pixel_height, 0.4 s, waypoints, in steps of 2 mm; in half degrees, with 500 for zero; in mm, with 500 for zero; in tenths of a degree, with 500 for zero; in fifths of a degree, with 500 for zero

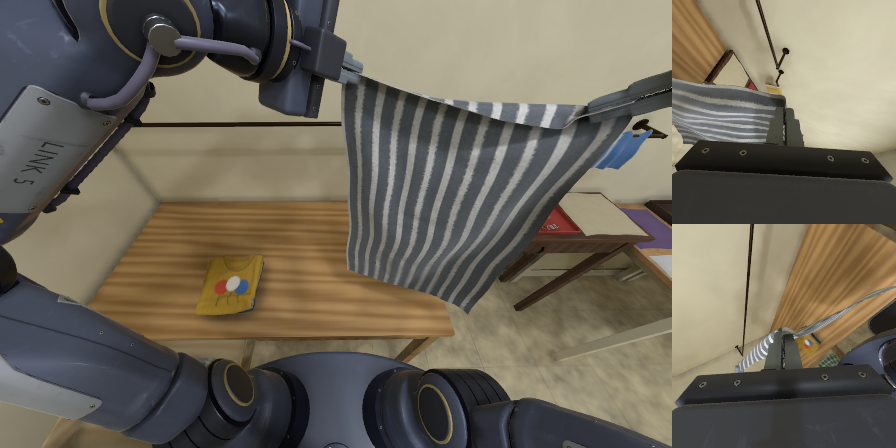R 299 101 260, -45 67 60, 38 75 -55, 2. L 19 88 337, 59 38 71, 24 -93 29, 2. Base. Head 0 49. Camera 1598, 0 75 66, 100 0 0

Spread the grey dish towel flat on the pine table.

R598117741494511497498 L365070749503500498498 B500500500 E499500
